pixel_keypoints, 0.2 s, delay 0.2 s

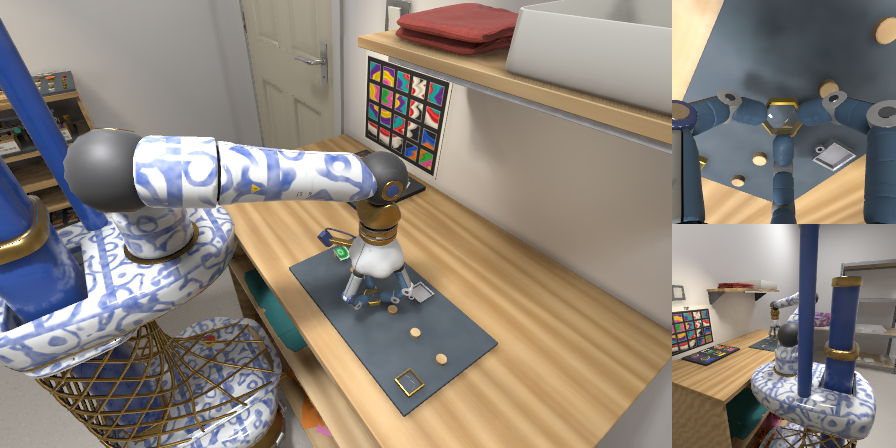R 69 132 654, 2 78 62, 77 -41 49, 27, tips 0 -23 132, 18 10 133, -18 9 133. Base. Camera 556, -2 -78 -63

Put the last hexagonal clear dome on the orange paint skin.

R549470620540546614551536600t500504498i492496496m508496495
